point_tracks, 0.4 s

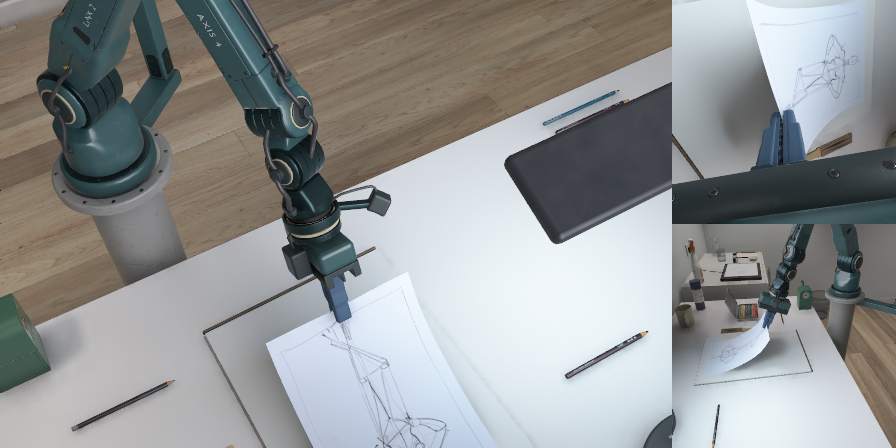R 5 110 1007, 24 84 49, 43 36 -83, 1. Camera 973, -7 -65 -76
0: (315.6, 230.9, 0.948)
1: (335.3, 304.8, 1.016)
2: (342.5, 312.4, 0.998)

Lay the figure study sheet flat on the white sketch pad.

0: (319.2, 259.9, 0.995)
1: (326.1, 312.7, 1.087)
2: (333.1, 322.6, 1.074)
